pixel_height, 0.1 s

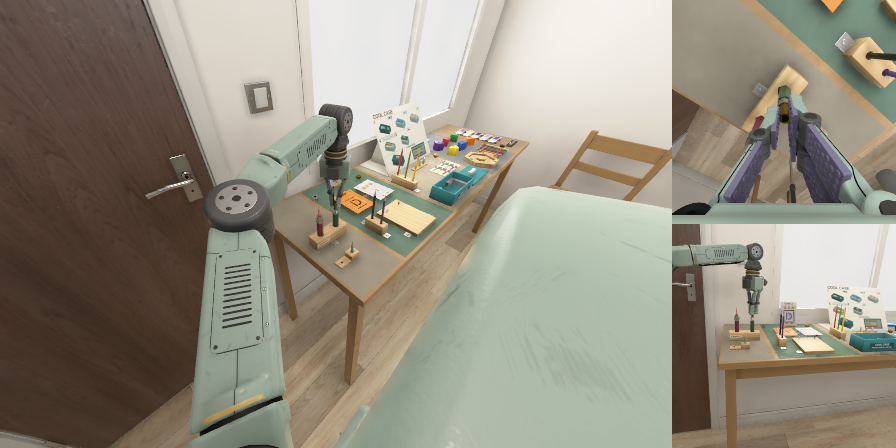R -2 413 621, 0 100 0, 99 0 -14, 9. Base. Camera 552, 0 63 77, 100 0 0

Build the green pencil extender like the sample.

R334201137500500500491 B500500500
